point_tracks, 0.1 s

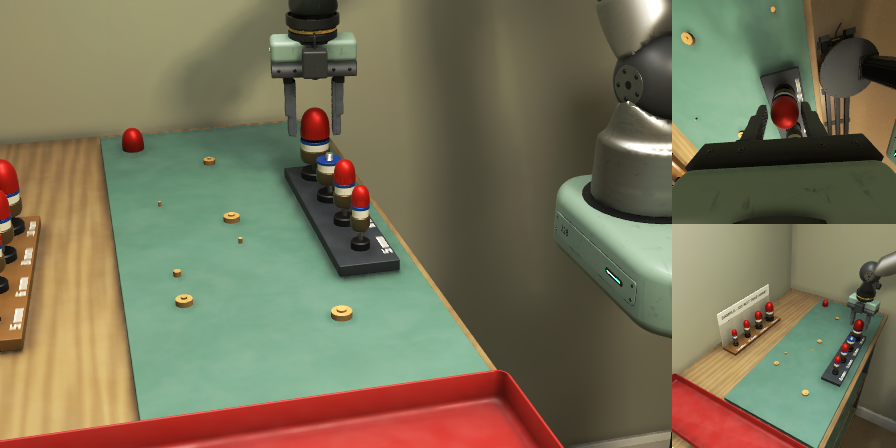R -29 -133 1449, 1 91 41, 100 -4 7, 48. Camera 1435, -1 -91 -41
0: (311.8, 36.4, 1.400)
1: (288.0, 125.0, 1.447)
2: (338.4, 123.3, 1.451)

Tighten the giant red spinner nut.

0: (311.9, 36.6, 1.400)
1: (291.7, 129.1, 1.432)
2: (334.5, 119.7, 1.466)
